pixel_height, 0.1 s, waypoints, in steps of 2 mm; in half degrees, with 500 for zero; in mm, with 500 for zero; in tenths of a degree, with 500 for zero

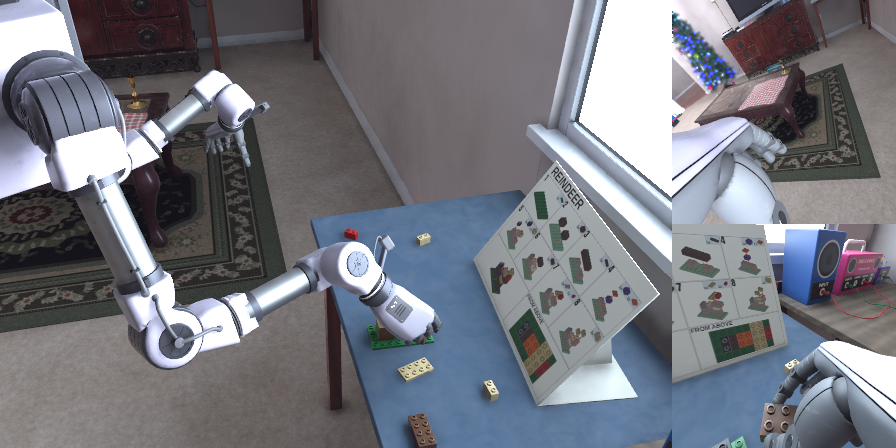R 151 830 806, 29 87 40, 74 7 -67, 16, tips 13 23 124, 22 62 125, 5 44 63, -12 41 57, -27 39 52. L -286 799 1421, 9 99 8, 65 0 -76, 96, tips 15 12 123, 26 -105 124, 5 -106 125, -16 -106 122, -40 -102 103. Base. Camera 1664, -1 59 81, 100 2 0

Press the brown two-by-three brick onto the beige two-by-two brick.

R410315422500529501486t505525493i498476490m500500500r500499501l500501499 L234153432 B500500500
